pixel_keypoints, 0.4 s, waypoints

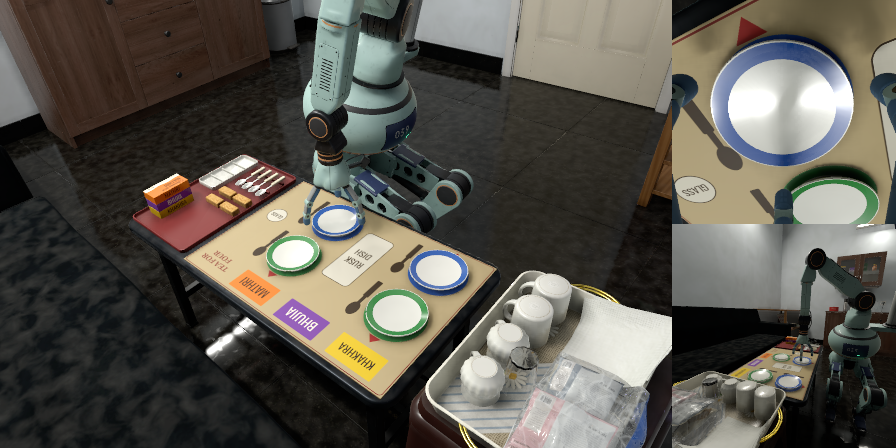R -2 -34 1279, 7 79 61, -9 62 -78, 140, tips 0 -78 146, 68 39 147, -68 39 147. Base. Camera 1240, -8 -78 -62

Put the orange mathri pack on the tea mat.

R495416497501448500496507495t500500500i500499500m500500500 B500500500
